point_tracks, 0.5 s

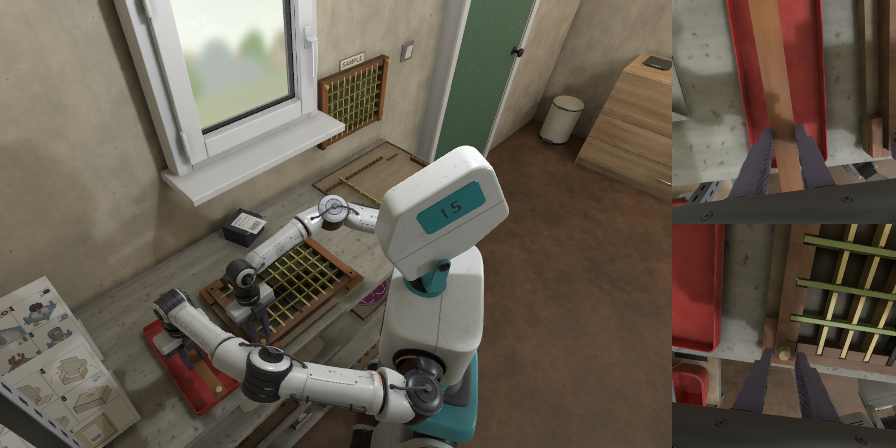R -218 333 1176, 10 80 59, 70 -48 53, 30. L -384 373 1093, -3 72 69, 71 -48 52, 29. Base. Camera 1147, 2 -72 -69
0: (251.8, 308.5, 1.105)
1: (254.0, 341.3, 1.163)
2: (267.6, 330.7, 1.189)
10: (184.3, 336.4, 1.010)
11: (202.4, 353.6, 1.106)
12: (186.4, 365.4, 1.080)
base: (0.000, 0.000, 0.000)

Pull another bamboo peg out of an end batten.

0: (258.7, 277.9, 1.097)
1: (258.3, 310.8, 1.160)
2: (272.0, 299.1, 1.191)
10: (184.3, 336.3, 1.009)
11: (197.9, 356.9, 1.098)
12: (191.2, 361.8, 1.087)
